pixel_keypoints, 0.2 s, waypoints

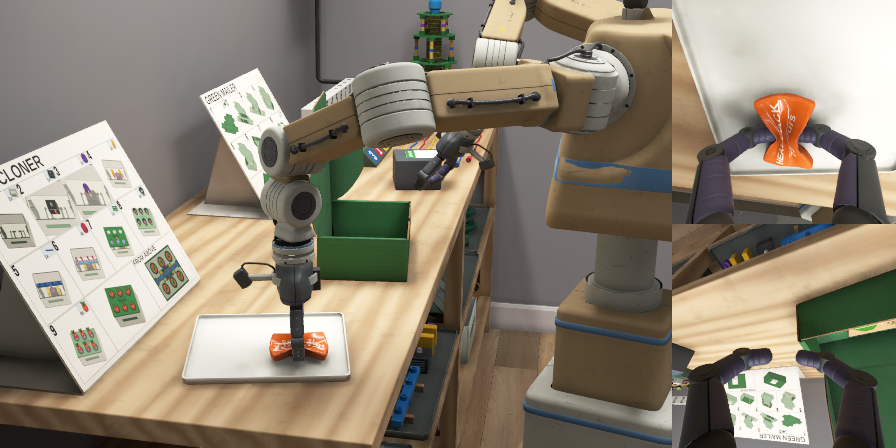R 178 -74 1936, -45 71 53, -55 25 -80, 24, tips 0 -20 130, 0 20 130. L -55 192 1423, 4 95 30, -5 -30 95, 13, tips 0 16 128, 0 -14 129. Base. Camera 1409, 0 -96 -29

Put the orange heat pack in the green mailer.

R619375500592440499583446501t500500500i500500500 L458559496462670492462679501t500498500i500504499 B500500499
